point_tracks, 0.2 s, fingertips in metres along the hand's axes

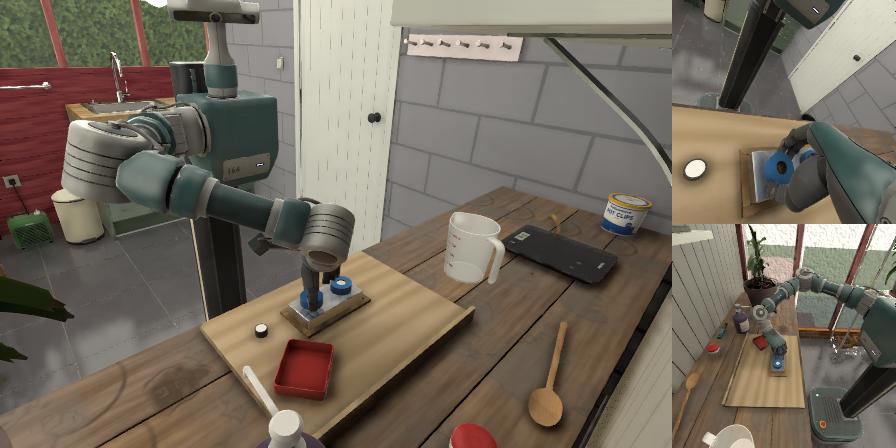R -46 140 704, -5 89 46, -10 -46 88, 37, tips 16 20 124, 24 73 125, 6 72 125, -10 40 61, -21 40 55. Base. Camera 507, 3 -89 -45
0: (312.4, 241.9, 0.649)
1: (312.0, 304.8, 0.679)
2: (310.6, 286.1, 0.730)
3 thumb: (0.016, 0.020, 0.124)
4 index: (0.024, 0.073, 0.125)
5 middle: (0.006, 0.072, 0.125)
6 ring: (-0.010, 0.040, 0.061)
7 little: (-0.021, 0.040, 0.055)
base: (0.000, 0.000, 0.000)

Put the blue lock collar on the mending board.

0: (312.5, 241.4, 0.650)
1: (317.1, 301.0, 0.689)
2: (306.0, 289.2, 0.719)
3 thumb: (0.018, 0.052, 0.114)
4 index: (0.022, 0.053, 0.120)
5 middle: (0.006, 0.054, 0.118)
6 ring: (-0.010, 0.041, 0.058)
7 little: (-0.021, 0.040, 0.053)
